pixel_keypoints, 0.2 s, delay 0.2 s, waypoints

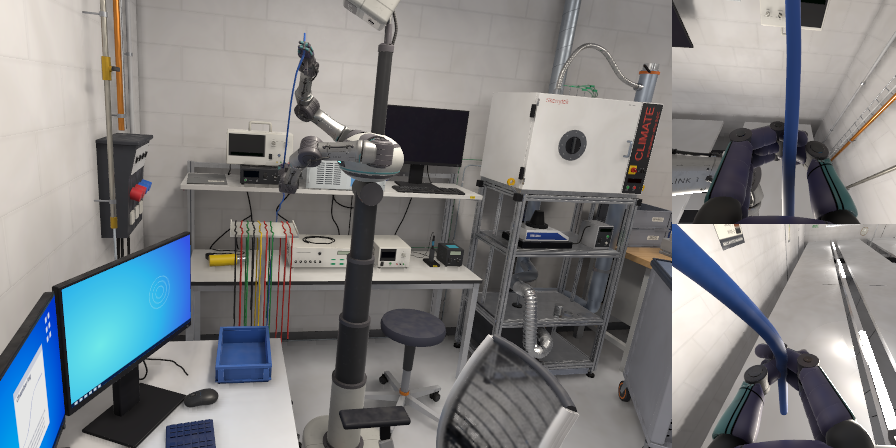R -106 -598 1530, -3 -9 -100, 99 10 -4, 0, tips 0 14 86, 8 -16 87, -8 -14 89. L -218 -247 1907, -19 -58 79, -97 -1 -25, 0, tips 0 -14 73, 8 9 73, -8 9 73. Camera 1756, 8 -96 -26

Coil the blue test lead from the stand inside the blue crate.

R471256498464232498470233498t500514486i500488489m500487486 L452435487447414488451414488t500496496i500506491m500506491
